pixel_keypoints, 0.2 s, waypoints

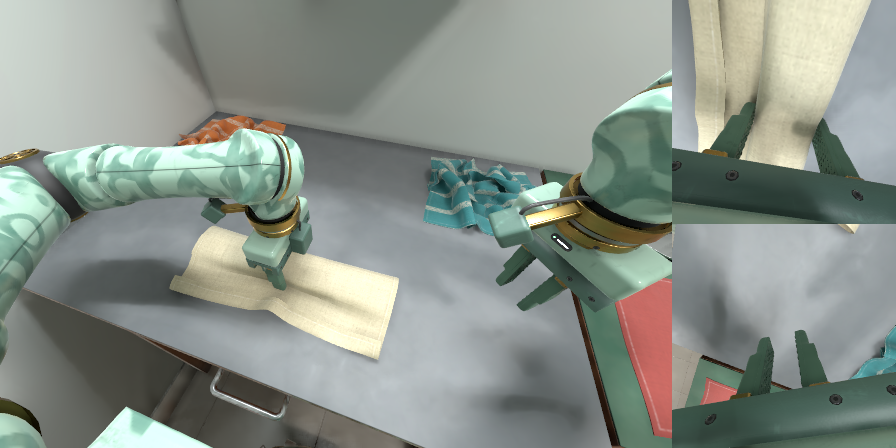R 222 78 321, 0 65 76, -37 -71 60, 24. L -82 72 454, -1 64 77, 32 -73 61, 59. Base. Head 18 50. Camera 1190, 0 -64 -77

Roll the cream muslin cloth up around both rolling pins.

L440492500460535496442588504 B500500500
